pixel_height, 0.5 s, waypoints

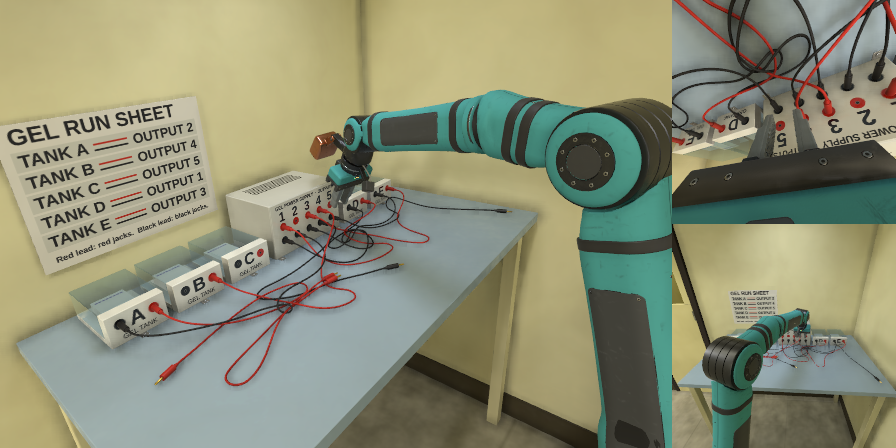R -17 390 1060, -32 87 39, -77 0 -64, 26. Camera 505, -3 40 92, 100 7 0

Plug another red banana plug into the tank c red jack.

R331219115500579500500
